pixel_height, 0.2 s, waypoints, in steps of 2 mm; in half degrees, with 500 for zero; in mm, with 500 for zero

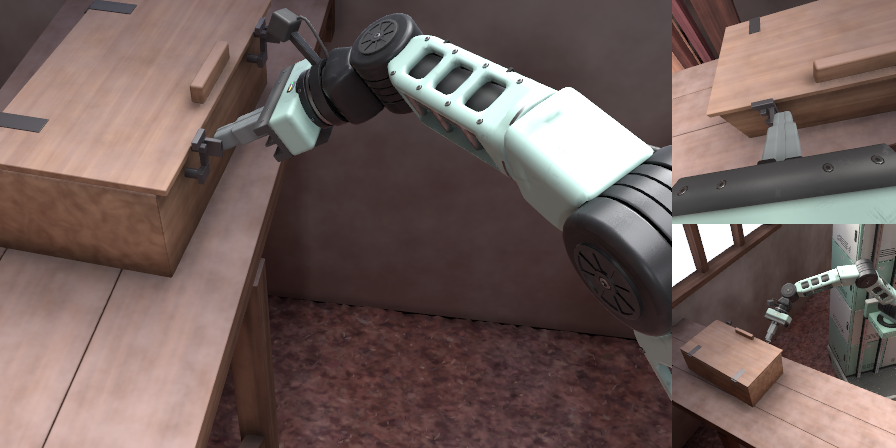R -115 587 732, -81 56 18, 22 0 98, 0. Camera 1609, 1 70 71, 100 -1 0

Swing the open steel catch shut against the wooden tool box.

R238133513500498499500
